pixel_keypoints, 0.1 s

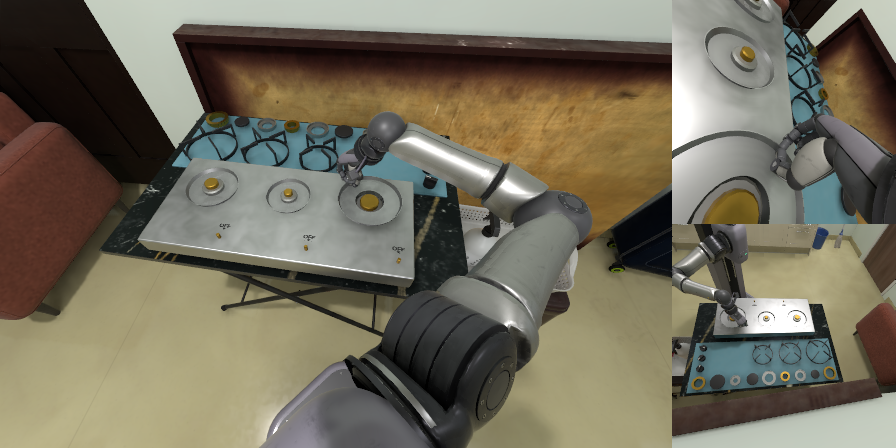R 36 -100 665, 9 65 75, -63 -55 55, 0, tips 15 35 90, 16 46 92, 6 38 52, -8 36 47. Base. Head -40 55. Camera 1293, 0 -57 -82

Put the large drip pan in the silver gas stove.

R511384519516447517511442517t503518486i504482486m500500500r500500500 B500500500 E501500
